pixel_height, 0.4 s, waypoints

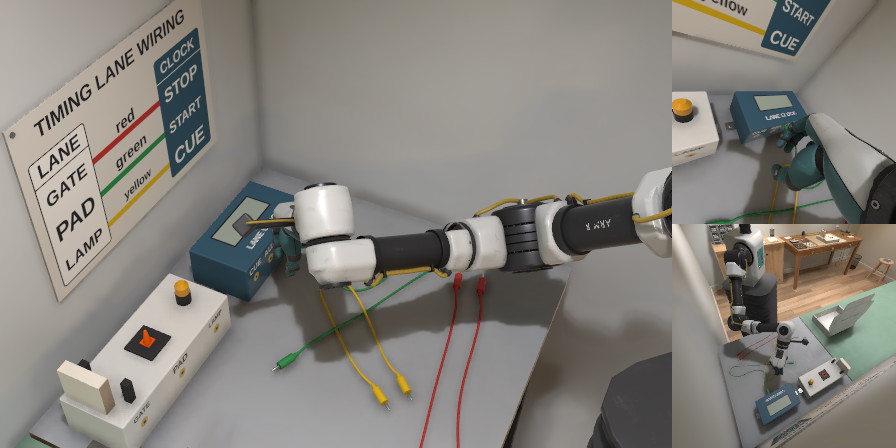R -69 929 915, -9 100 2, -25 -4 97, 24, tips 15 27 124, 24 66 125, 6 67 125, -10 40 66, -21 39 60. Base. Camera 1052, 0 68 73, 100 -1 0

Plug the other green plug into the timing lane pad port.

R278272132500480500501t499500500i500500500m500501500r500500498l500500500 B500500500
